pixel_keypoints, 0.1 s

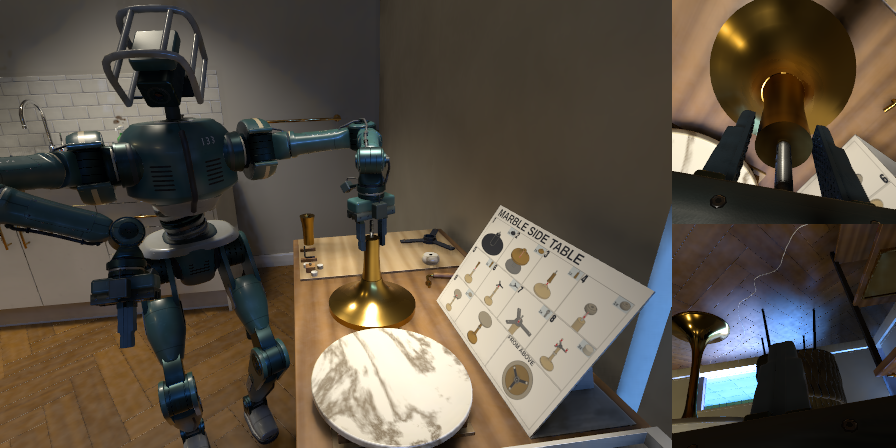R -393 221 698, 15 96 -25, 98 -10 18, 0. L 90 48 933, 5 94 34, 87 -20 44, 48. Base. Camera 559, -4 -94 -35

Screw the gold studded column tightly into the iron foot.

R292579500 L534458500541520513528534487 B500500500
